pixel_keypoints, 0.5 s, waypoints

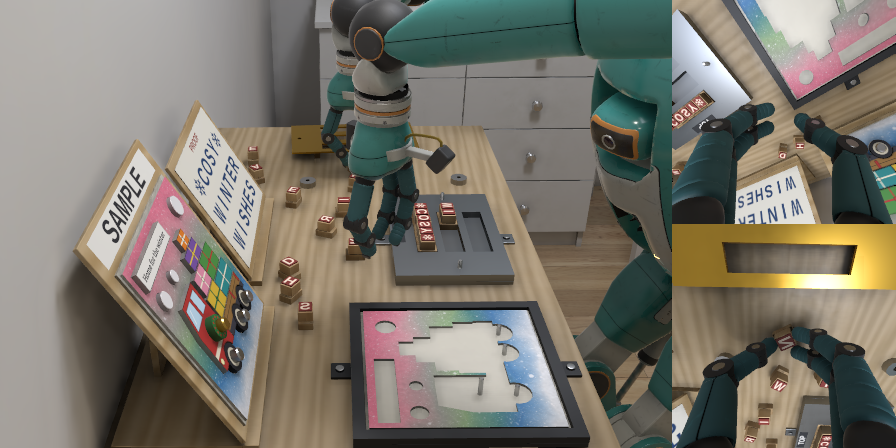R 33 -109 1278, 2 87 49, 99 -8 10, 14, tips 0 -16 145, 12 17 147, -12 15 146. L 49 15 903, 0 87 50, -58 41 -71, 21, tips 0 20 146, 12 -18 147, -12 -18 146. Base. Camera 1408, -1 -87 -49

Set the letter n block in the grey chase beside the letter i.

R520274490514381491526380490t500506498i500492497m500496499 Lt500500500i500500500m500500500 B500500500
